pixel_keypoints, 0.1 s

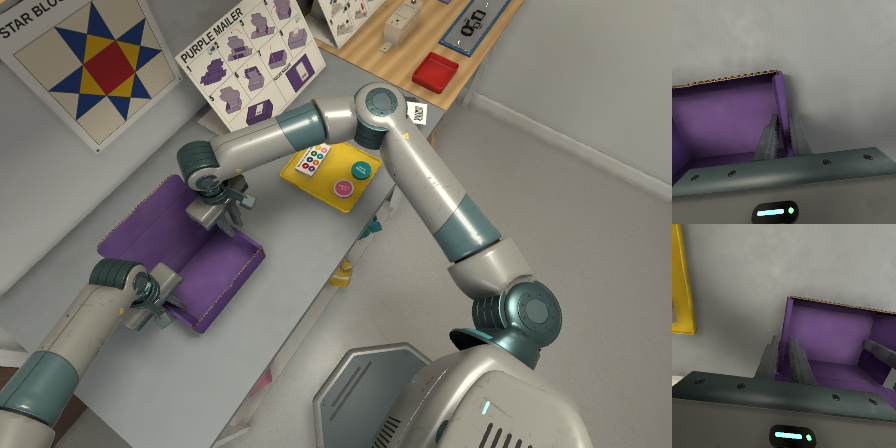R -249 6 888, -3 42 91, -56 74 -37, 20. L -378 203 868, -1 41 91, -56 75 -35, 18. Base. Camera 911, 1 -41 -91

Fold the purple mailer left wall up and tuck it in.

R385466496 L319610503336635504345619501 B500500500
